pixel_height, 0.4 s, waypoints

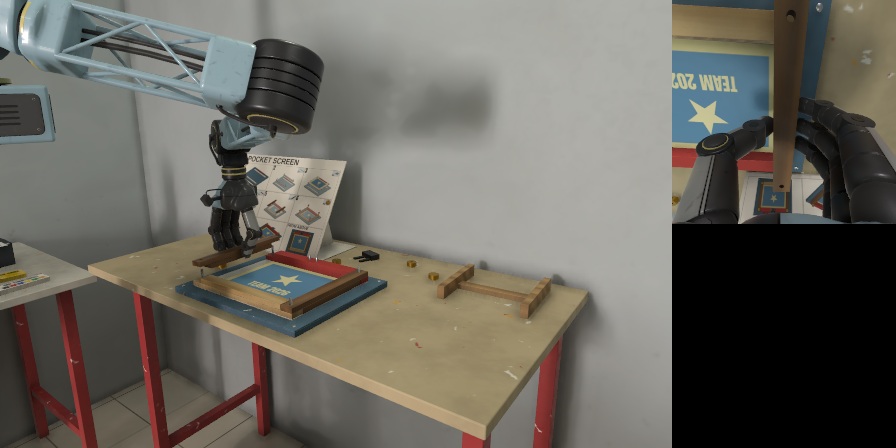R -251 355 1172, 0 100 -1, -78 1 62, 24, tips 0 -23 175, 30 23 178, 0 23 178, -30 24 178. Camera 433, -1 25 97, 100 2 0

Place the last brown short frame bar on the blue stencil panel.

R239247077500500500485t500526488i500483495m500483495r500485495
